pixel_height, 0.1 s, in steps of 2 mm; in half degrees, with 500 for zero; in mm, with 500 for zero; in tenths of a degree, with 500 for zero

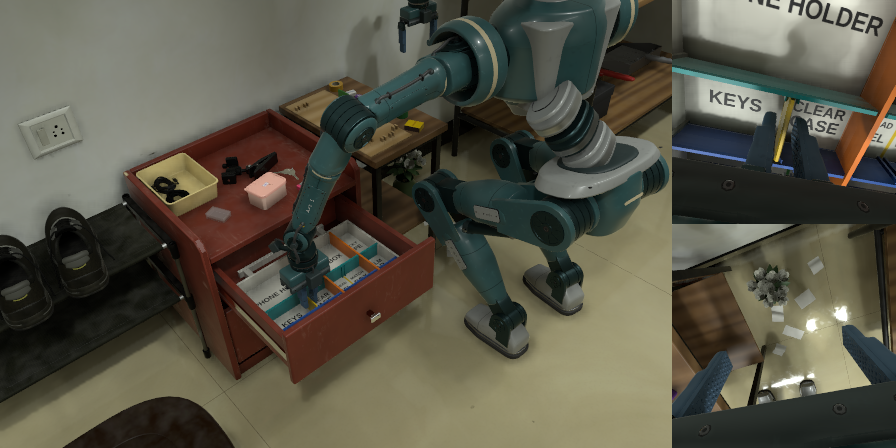R 208 788 1839, 1 100 0, 83 0 55, 110. L -135 1049 993, 0 100 0, 77 0 63, 17. Base. Camera 1386, -4 64 77, 100 7 0

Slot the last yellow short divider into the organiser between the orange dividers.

R417042299 L308290181500500500507 B500500500
